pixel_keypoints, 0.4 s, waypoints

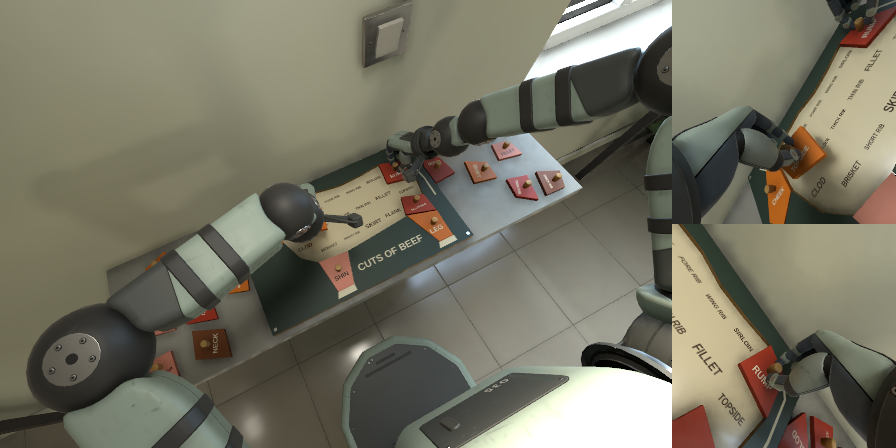R 144 -142 733, 4 43 90, -57 -73 38, 5, tips 13 26 105, 14 52 106, 6 37 60, -9 34 53. L -51 -19 637, 6 44 90, 22 87 -44, 2, tips 12 -28 105, 14 -47 105, 6 -37 60, -8 -34 54. Base. Camera 649, -6 -42 -91

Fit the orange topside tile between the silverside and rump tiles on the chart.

R567357497563417495554403500t500494500i499507500m500500502r500500502 L466438499476490502474480497t500498500i500501500m500500500r500500500 B500500500
